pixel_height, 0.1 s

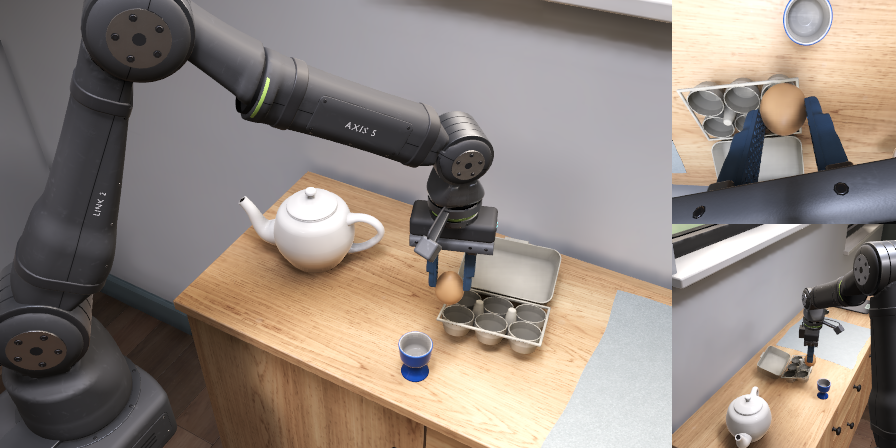R 124 737 742, 1 100 0, -97 1 23, 37. Camera 883, -3 65 76, 100 5 0

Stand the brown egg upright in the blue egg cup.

R439283149500482501497
